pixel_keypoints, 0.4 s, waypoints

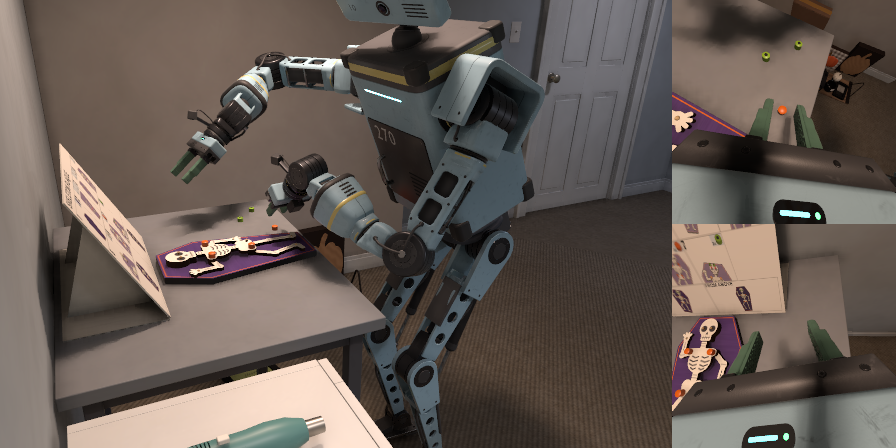R -403 -129 1450, -63 76 -19, -60 -32 73, 63. L -155 -38 1466, -44 41 80, 81 -21 55, 30. Base. Camera 598, 2 -92 -39

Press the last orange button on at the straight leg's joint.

R376375500 L457449504449476504432482504 B500500500
